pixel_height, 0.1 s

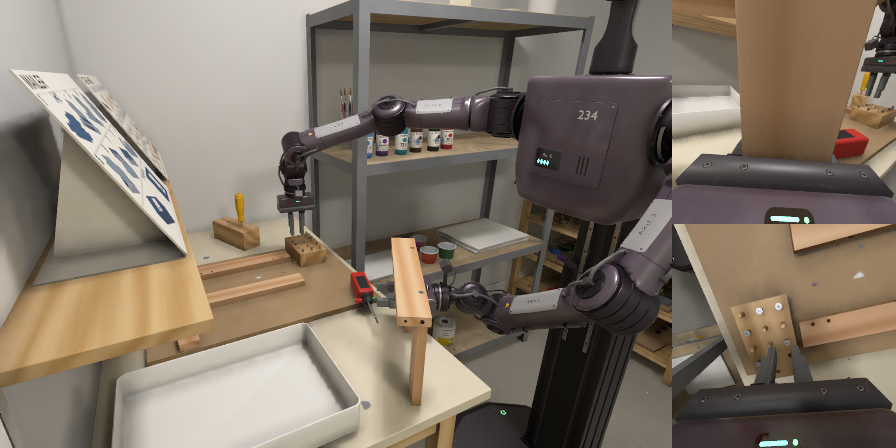R -130 462 1147, 0 100 0, -95 0 -31, 20. L 107 489 798, -99 1 11, 11 0 99, 59. Base. Camera 574, 0 36 93, 100 1 0

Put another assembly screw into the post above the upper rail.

R295235093500499501500 L381294084500500500490 B500500500
